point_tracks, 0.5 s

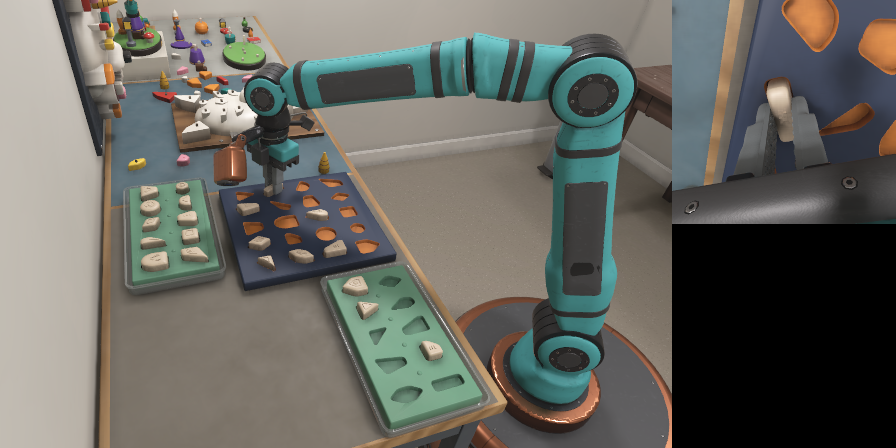R -137 -84 1091, -6 77 63, 75 45 -48, 14. Base. Camera 673, 6 -77 -64
0: (271.2, 136.7, 1.015)
1: (267.1, 181.6, 1.099)
2: (277.8, 188.0, 1.083)
base: (0.000, 0.000, 0.000)

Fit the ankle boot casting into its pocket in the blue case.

0: (271.2, 131.4, 1.007)
1: (265.5, 176.2, 1.093)
2: (279.5, 184.5, 1.072)
base: (0.000, 0.000, 0.001)
